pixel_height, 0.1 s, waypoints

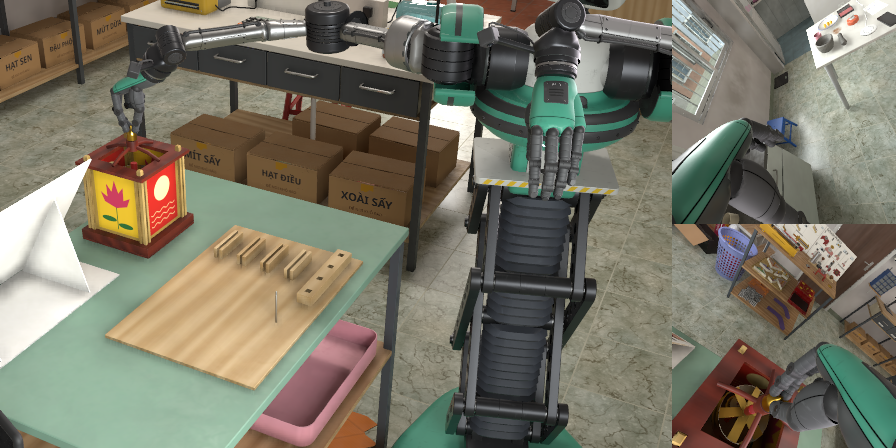R -417 791 1768, -1 100 -1, -90 -1 43, 4, tips 15 36 125, 24 53 126, 6 58 125, -10 40 66, -21 39 60. L 311 573 1163, 0 100 0, 11 0 99, 96, tips 15 12 123, 21 -106 124, 4 -106 125, -13 -107 122, -28 -104 102. Base. Camera 1056, 2 50 87, 100 -3 0

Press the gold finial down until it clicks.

R130130253500500499496t500510496i499498498m500494498r500500497l500500498 L532171483500500500500 B500500500
